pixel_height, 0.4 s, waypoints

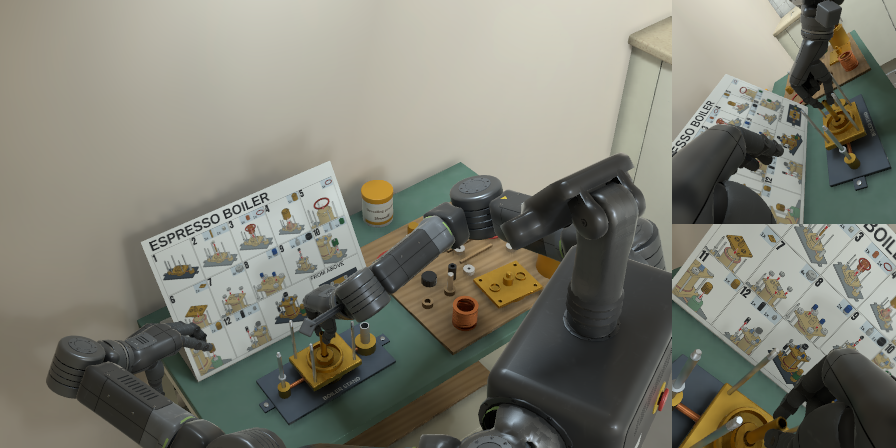R -91 1165 1006, -2 100 4, -60 -5 80, 0, tips 16 37 125, 16 58 126, 7 45 65, -10 42 57, -22 41 52. L -319 1073 857, 19 96 21, -61 28 -74, 96, tips 15 12 123, 21 -106 124, 4 -106 125, -13 -107 122, -28 -104 102. Base. Camera 1281, -4 66 75, 100 6 0

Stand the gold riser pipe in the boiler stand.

R323337105500500500500t501508497i501492498m500499500r500500500l500500500 L181371208 B500500500
